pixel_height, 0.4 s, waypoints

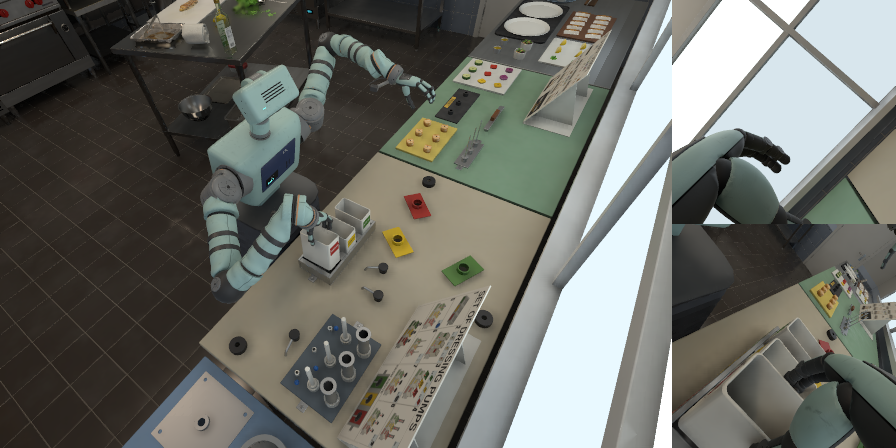R -108 873 680, -1 99 -15, 58 13 81, 53, tips 13 7 104, 20 72 105, 6 72 105. L 242 717 1111, 48 82 -32, -69 57 45, 63, tips 13 -2 105, 20 -77 106, 6 -78 105. Base. Camera 1019, -5 77 64, 100 7 0

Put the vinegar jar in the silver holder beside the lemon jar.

R318240131510500498485t501522497i499490499m500488498 L421102302500500500501t500500500i500500500m500500500 B500500500
